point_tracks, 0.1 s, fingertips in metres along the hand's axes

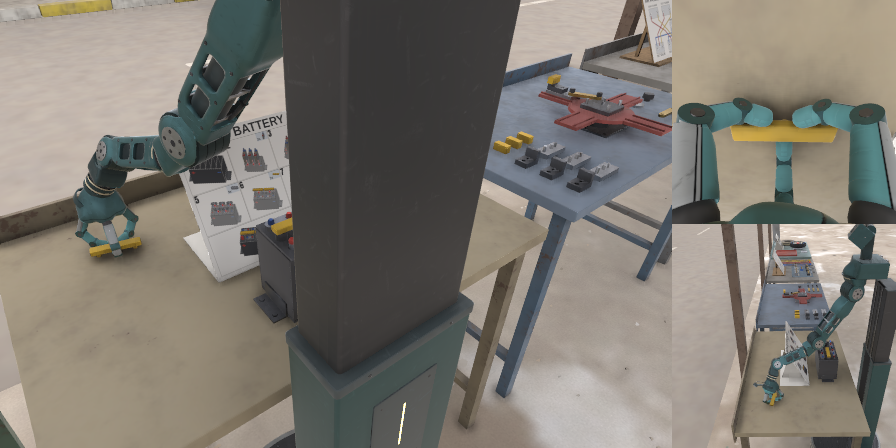R -494 55 1059, 3 83 56, 100 -3 -1, 27, tips 0 -22 135, 16 9 135, -21 12 136. Base. Camera 664, 1 -82 -57
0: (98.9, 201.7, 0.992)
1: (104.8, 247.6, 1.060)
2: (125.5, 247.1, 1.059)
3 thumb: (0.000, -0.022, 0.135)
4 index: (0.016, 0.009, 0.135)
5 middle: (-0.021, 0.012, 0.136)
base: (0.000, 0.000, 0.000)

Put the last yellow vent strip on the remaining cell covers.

0: (94.2, 193.3, 0.984)
1: (105.7, 241.0, 1.049)
2: (119.5, 240.2, 1.048)
3 thumb: (0.000, -0.018, 0.133)
4 index: (0.011, 0.006, 0.131)
5 middle: (-0.012, 0.007, 0.131)
